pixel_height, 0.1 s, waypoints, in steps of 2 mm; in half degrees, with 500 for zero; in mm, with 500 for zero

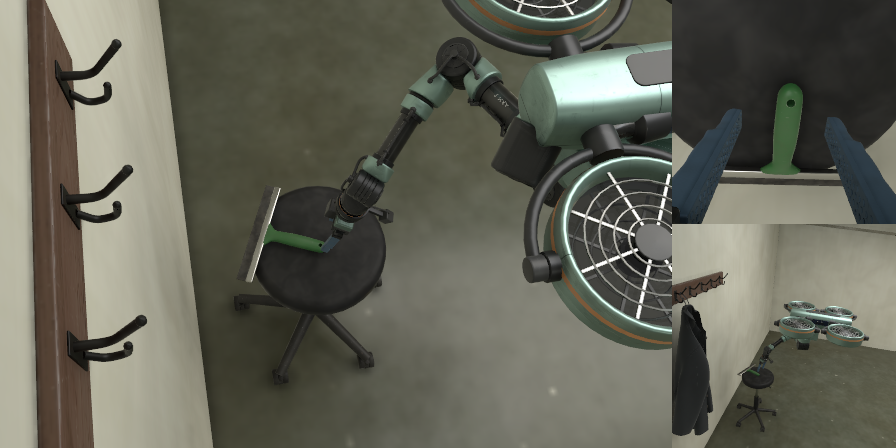R 72 1457 650, -24 97 3, -23 -2 -97, 67. Camera 2102, 5 91 42, 100 -6 0

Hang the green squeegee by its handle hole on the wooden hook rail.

R326233320498500490500
